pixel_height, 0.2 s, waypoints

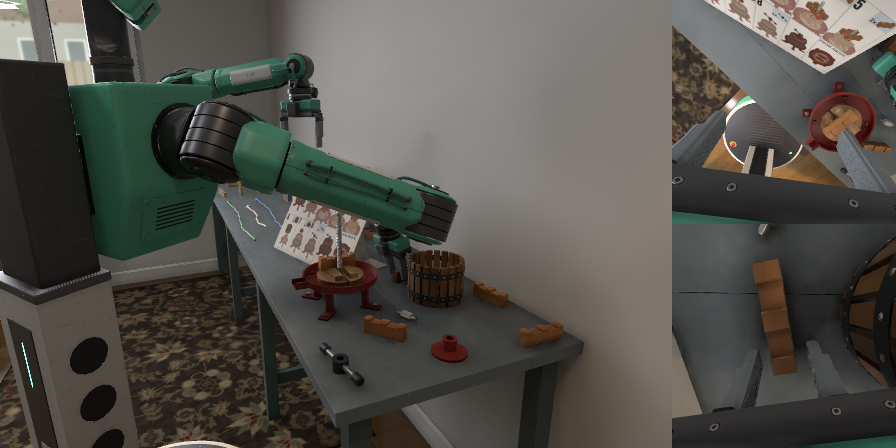R 172 479 1189, 21 97 14, 53 1 -85, 44. L -102 101 1273, 0 100 0, 84 0 -54, 110. Base. Camera 512, -1 27 96, 100 3 0

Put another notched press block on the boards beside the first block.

R397273026 L301142410500500500500 B500500500
